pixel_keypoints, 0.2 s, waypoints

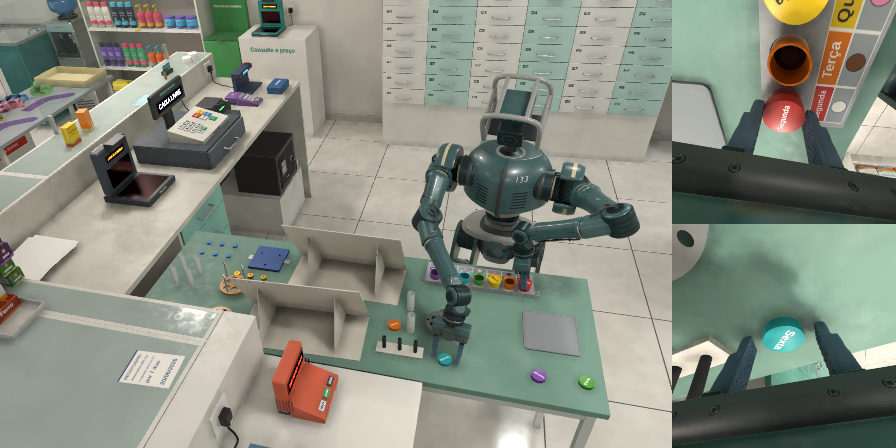R 342 414 1623, -13 95 28, 90 23 -38, 64. L 663 201 1822, 22 83 51, 40 -56 73, 42. Base. Camera 1335, -6 -80 -60

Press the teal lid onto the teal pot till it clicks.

R615644501 L685543500688578498685591503 B500500500
